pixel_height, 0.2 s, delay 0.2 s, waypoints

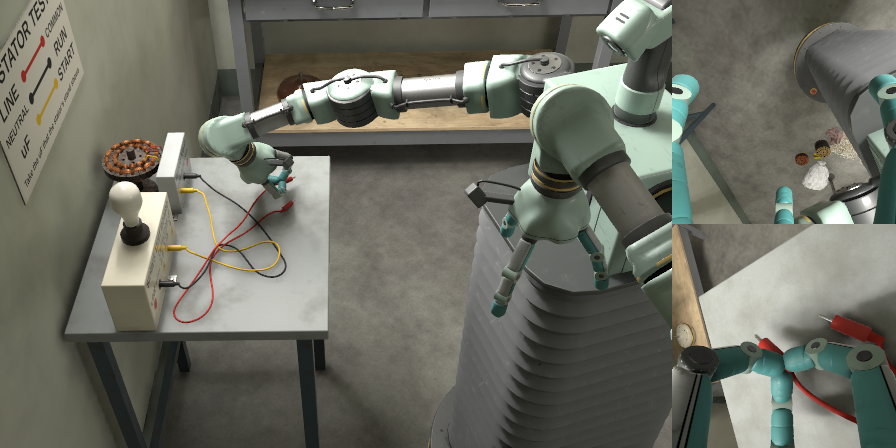R -144 1130 1332, 45 82 35, -65 57 -50, 3, tips 0 -8 130, 9 3 133, -10 4 132. L 245 733 681, 0 100 0, -29 0 96, 142, tips 0 82 147, 71 -41 147, -71 -41 147. Base. Camera 1160, -1 69 73, 100 2 0

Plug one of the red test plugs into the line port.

R281179037500500500497t500502500i491497494m508497495 L535270426500500500500 B500500500
